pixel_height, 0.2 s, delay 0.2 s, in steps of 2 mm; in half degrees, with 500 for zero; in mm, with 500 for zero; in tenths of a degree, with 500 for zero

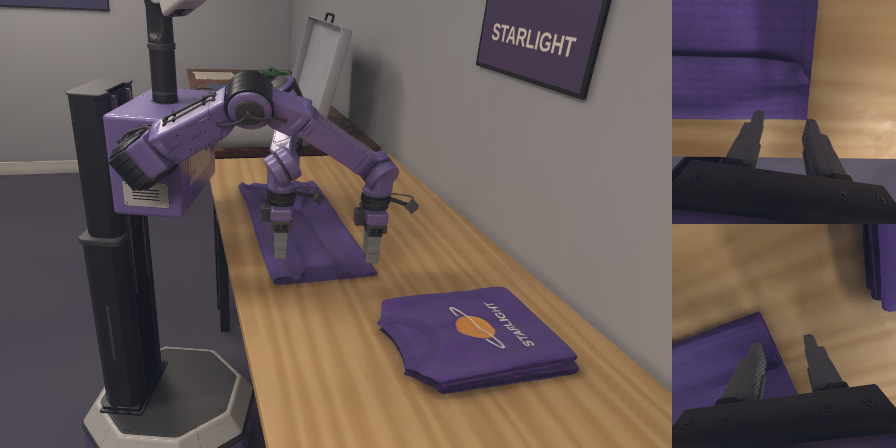R 121 609 1154, 0 100 -1, 11 -1 -99, 46. L -99 612 1156, -1 100 0, 11 0 -99, 46. Base. Camera 1494, 3 42 91, 100 -6 0

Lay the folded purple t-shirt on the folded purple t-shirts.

R365249437501481500500 L280256436499482499500 B500500500
